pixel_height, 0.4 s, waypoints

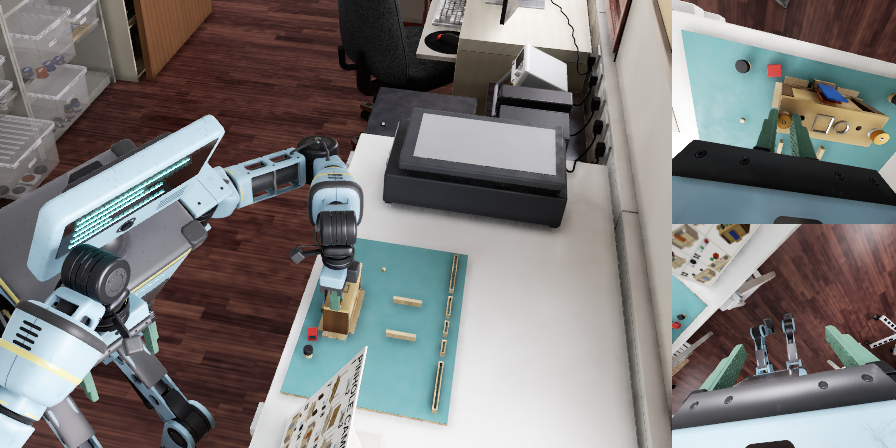R -326 924 732, 0 100 0, -62 0 -79, 110. L 17 1147 1097, 0 100 0, 24 0 97, 18. Base. Camera 1257, 1 65 76, 100 -1 0

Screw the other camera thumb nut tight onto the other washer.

R121367333 L336300110500604500482
